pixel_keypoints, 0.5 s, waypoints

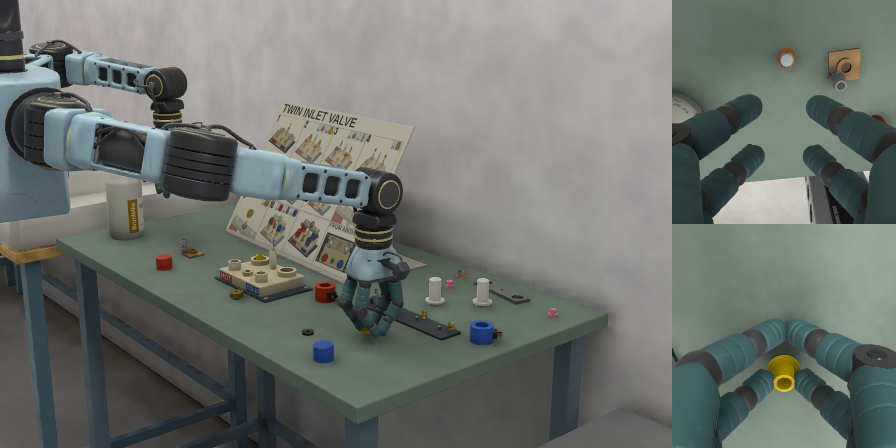R 60 161 1478, 0 96 27, -86 14 -49, 0, tips 19 -5 131, 19 7 131, -19 13 131, -19 -13 131. L -350 -76 1951, 0 96 27, 51 23 -83, 26, tips 19 21 131, 19 -21 131, -19 -21 131, -19 21 131. Base. Camera 1354, -1 -96 -27

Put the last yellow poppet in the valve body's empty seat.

R536518496t500502499i500495498m500495498r500505498 L333362500340448499331442501t500500500i500500500m500500500r500500500
